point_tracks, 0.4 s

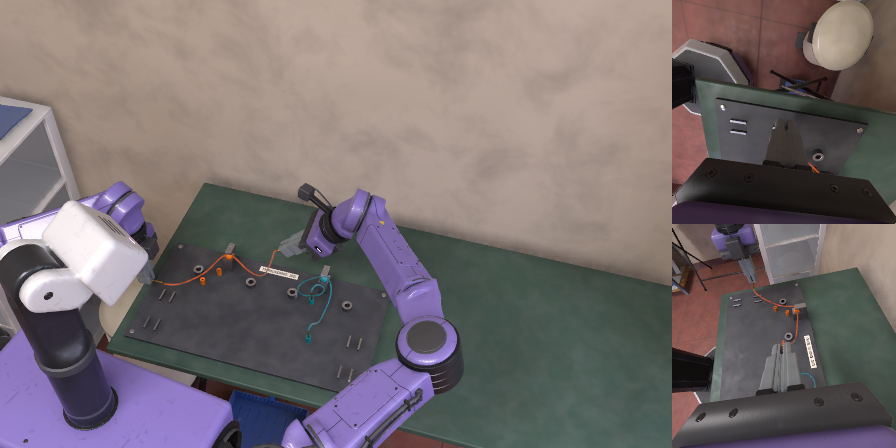R -97 49 1366, -71 33 63, 26 -70 66, 2. L -404 111 1435, 4 70 71, 26 -70 67, 2. Base. Camera 1196, 4 -68 -73
0: (328.9, 228.0, 1.291)
1: (285.4, 251.0, 1.358)
2: (288.8, 243.0, 1.373)
10: (130.3, 236.4, 1.350)
11: (147.1, 271.2, 1.443)
12: (142.4, 279.0, 1.428)
base: (0.000, 0.000, 0.000)

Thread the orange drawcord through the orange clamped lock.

0: (328.9, 227.9, 1.290)
1: (285.6, 250.6, 1.359)
2: (288.7, 243.4, 1.372)
10: (140.8, 250.4, 1.372)
11: (156.6, 284.0, 1.464)
12: (152.4, 291.3, 1.451)
